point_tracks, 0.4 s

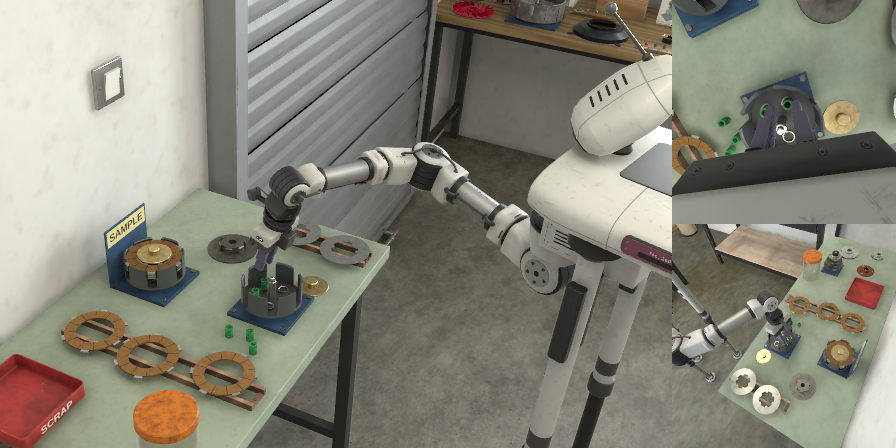R -159 82 1865, -28 71 64, 54 -44 72, 22. Base. Camera 1202, 6 -84 -55
0: (276.1, 221.5, 1.788)
1: (257.5, 264.7, 1.850)
2: (268.9, 255.8, 1.880)
base: (0.000, 0.000, 0.000)

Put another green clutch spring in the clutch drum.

0: (260.6, 228.0, 1.733)
1: (241.7, 275.2, 1.787)
2: (252.6, 263.0, 1.825)
